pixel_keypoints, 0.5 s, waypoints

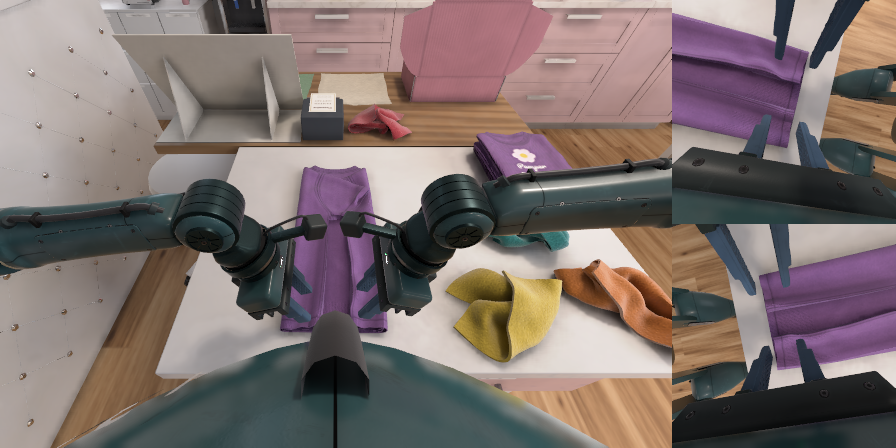R 47 114 450, -37 61 70, -1 -76 65, 34. L -51 119 451, 38 61 69, 1 75 -66, 36. Base. Head 0 49. Camera 1289, 0 -66 -75

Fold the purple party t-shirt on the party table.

R564574619527652598525602598 L431577611468655592470605591 B500500500
